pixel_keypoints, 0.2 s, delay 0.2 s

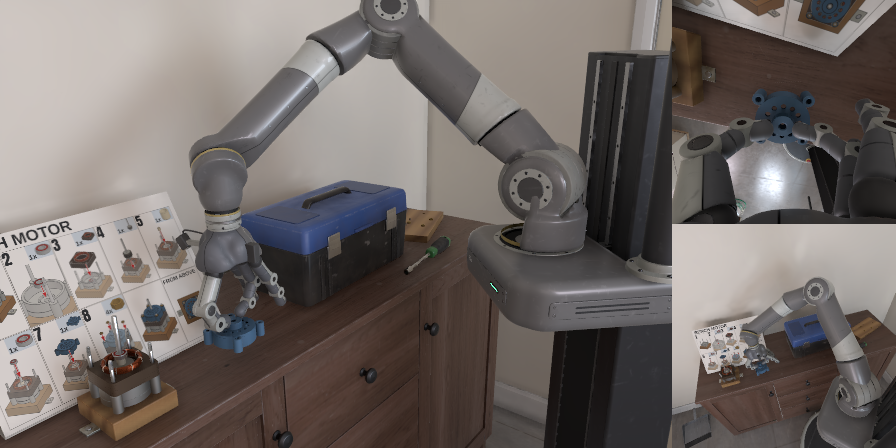R -183 170 1028, 4 95 31, 47 -29 83, 23, tips 0 -25 158, 30 100 173, 0 20 160, -30 106 171. Base. Camera 555, -3 -95 -31

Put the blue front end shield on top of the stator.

R374532471376634478385624466t500510495i500495502m500484492r500495503 B500500500
